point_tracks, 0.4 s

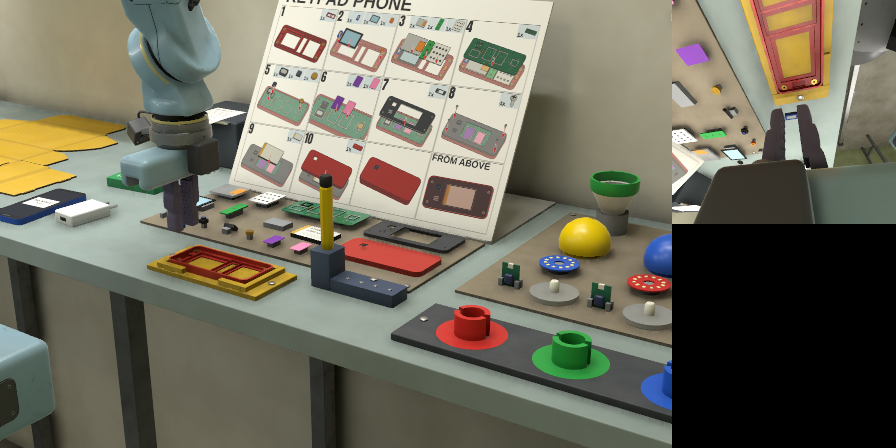R -173 -10 1145, 2 94 34, -58 29 -76, 14. Base. Camera 421, -2 -94 -34
0: (178.6, 113.5, 1.104)
1: (196.1, 210.5, 1.158)
2: (175.7, 218.7, 1.132)
base: (0.000, 0.000, 0.000)

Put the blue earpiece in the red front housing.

0: (182.3, 129.3, 1.089)
1: (199.7, 227.0, 1.143)
2: (179.5, 235.5, 1.117)
